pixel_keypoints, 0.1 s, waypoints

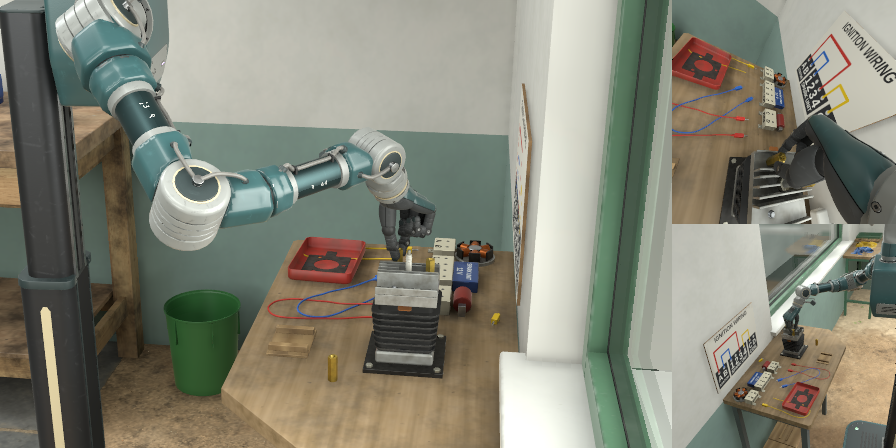R 106 45 1706, -1 93 36, 58 -29 76, 1, tips 14 35 124, 16 59 125, 6 44 65, -10 40 58, -21 40 52. Base. Camera 829, 0 -93 -36

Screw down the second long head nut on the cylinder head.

R564436500557538503566536497t504520492i504479492m500500498r500501499l501500500 B500500500
